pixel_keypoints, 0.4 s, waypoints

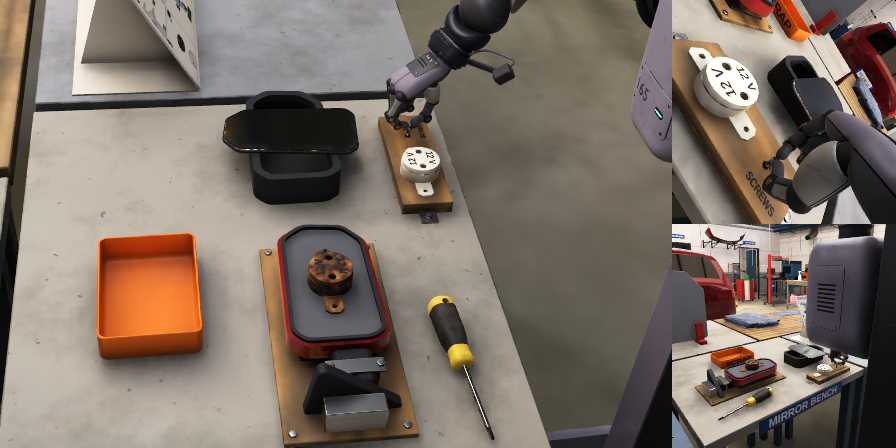R 102 -139 1570, -11 75 65, -92 18 -36, 0, tips 15 29 91, 16 45 92, 5 38 53, -8 36 47. Base. Camera 969, 6 -74 -67

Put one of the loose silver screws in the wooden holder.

R581261505575363506561367505t500498500i500502500m500500500r500499501 B499500500
